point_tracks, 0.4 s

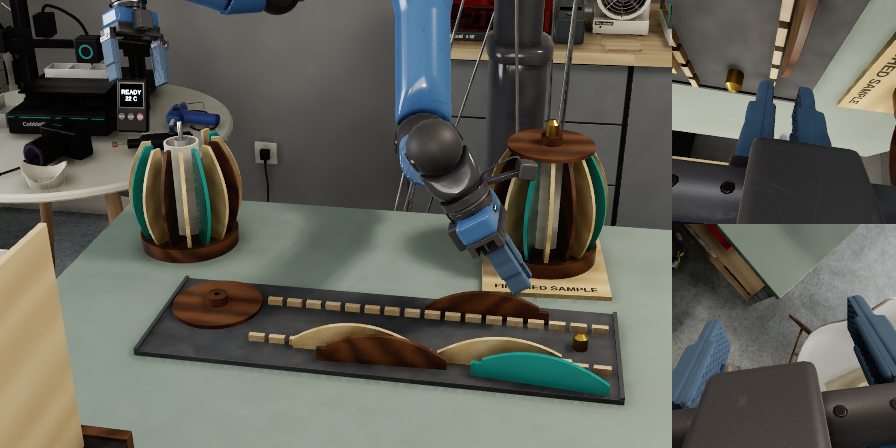R -365 -273 1786, 16 98 -10, -66 3 -75, 94. L 253 75 1336, 55 79 26, 21 -43 88, 17. Base. Camera 1593, -2 -90 -43
0: (128.7, 13.0, 1.798)
1: (162.3, 77.7, 1.828)
2: (111.9, 72.8, 1.743)
10: (472.9, 208.1, 1.305)
11: (518.2, 270.8, 1.353)
12: (517.0, 283.8, 1.320)
base: (0.000, 0.000, 0.000)

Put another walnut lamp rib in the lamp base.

0: (128.6, 13.0, 1.798)
1: (162.2, 77.7, 1.829)
2: (111.8, 72.8, 1.743)
10: (472.5, 214.1, 1.310)
11: (517.8, 276.4, 1.357)
12: (516.7, 289.4, 1.324)
